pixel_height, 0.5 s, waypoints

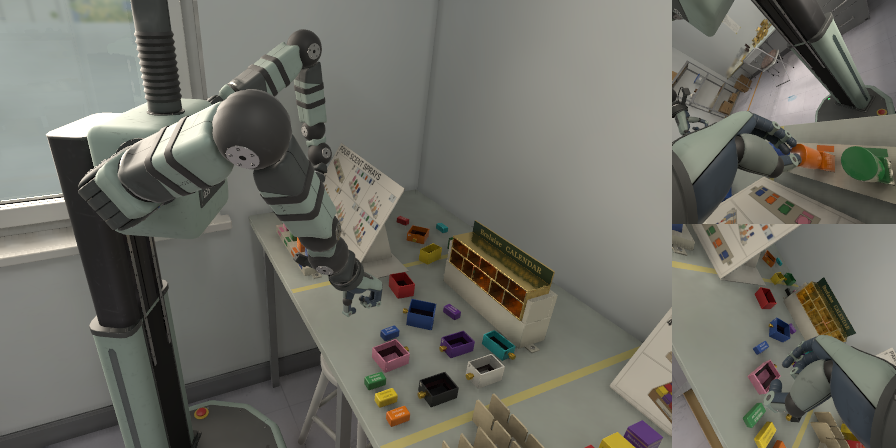R 60 568 720, -1 100 -1, 77 1 64, 12, tips 14 22 91, 14 57 91, 6 37 63, -8 34 56. L -85 589 1157, 0 100 0, 36 0 93, 8, tips 13 -29 104, 20 -50 106, 5 -50 105, -8 -33 56. Base. Camera 708, 1 46 89, 100 -2 0

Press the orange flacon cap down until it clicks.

R359310141500500500499t500499500i500500500m500500500r500500499 L301224106500500500499t499500500i500501500m500501500r499500500 B500500500
